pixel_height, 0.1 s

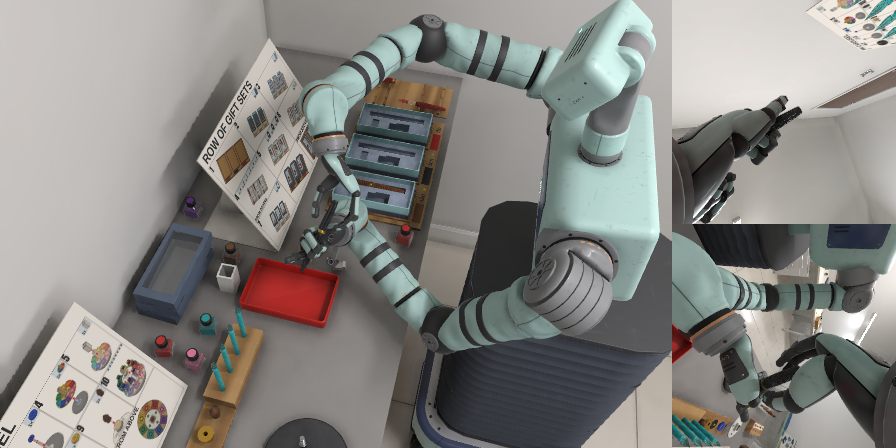R -18 857 669, -45 67 -59, 85 13 -51, 34, tips 12 16 104, 20 63 105, 5 62 105. L -27 887 591, 18 -25 -95, 79 61 -1, 0, tips 54 -81 67, 19 -38 47, 4 -37 45. Base. Camera 1142, 0 79 61, 100 0 0

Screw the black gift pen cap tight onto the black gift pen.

R326217286500499499501t500500500i500501500m500500500 L321264255t499500500i500498499m500497500 B500500500
